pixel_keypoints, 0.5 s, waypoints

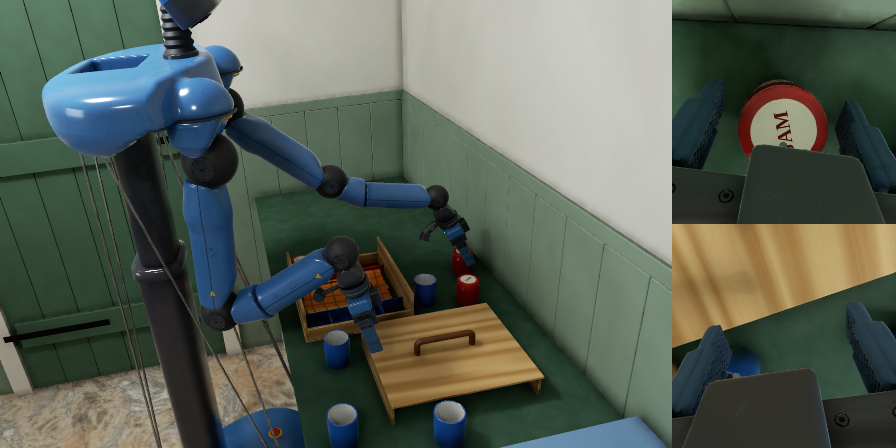R 86 252 1305, 33 84 42, 3 44 -90, 91. L 406 93 1774, 49 77 40, 6 43 -90, 88. Base. Camera 955, -8 -90 -44

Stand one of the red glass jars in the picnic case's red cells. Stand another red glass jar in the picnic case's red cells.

R520599500 L612503502632560502623534502 B500500500
